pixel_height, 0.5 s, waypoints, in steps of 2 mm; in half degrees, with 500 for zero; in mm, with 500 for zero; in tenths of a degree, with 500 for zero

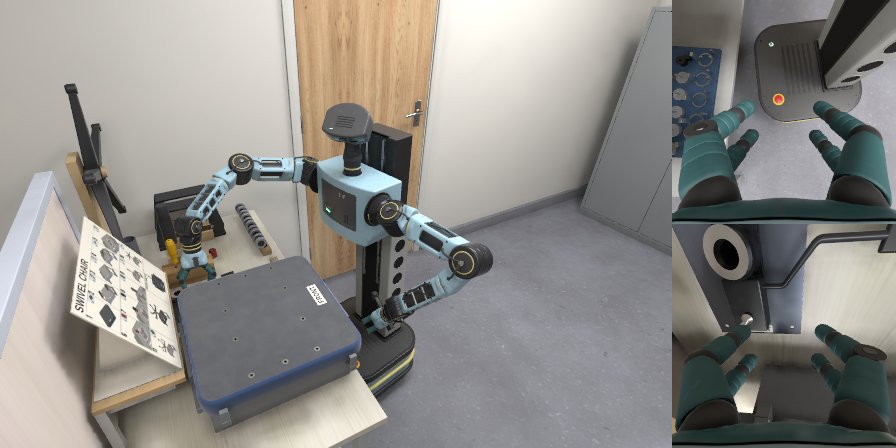R -495 872 1018, 1 98 -22, 87 10 48, 66, tips 19 -42 131, 19 40 131, -19 40 131, -19 -40 131. L 122 1060 1013, -27 83 48, 87 0 50, 60, tips 19 38 131, 19 -38 131, -19 -38 131, -19 38 131. Base. Camera 1635, -1 52 85, 100 2 0

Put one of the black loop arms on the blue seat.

R191291368486496504504t500499500i500503500m500503500r500497500 L373323287501498500501t500500500i500499500m500499500r500500500 B501500500
